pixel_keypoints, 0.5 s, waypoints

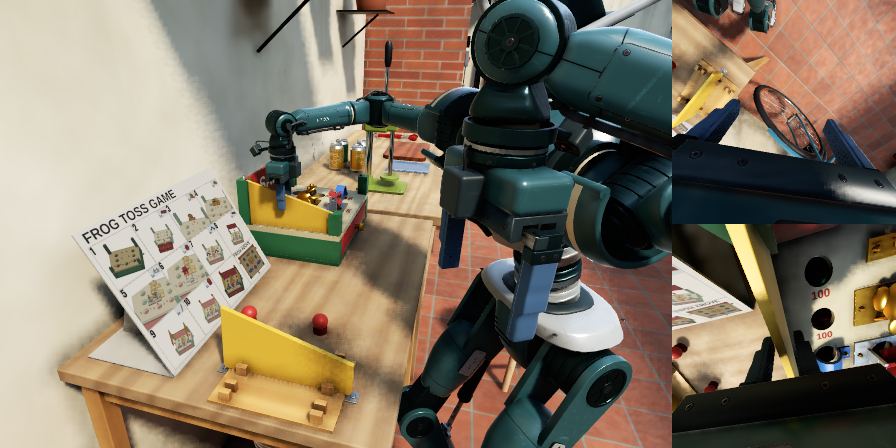R -137 -56 1117, -1 92 40, 28 -38 88, 27. L 134 58 390, -1 92 40, 24 39 -89, 110. Base. Camera 563, 1 -91 -40

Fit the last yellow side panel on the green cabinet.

R444365460442439457451430466 L665404498687656500610544499 B500500500
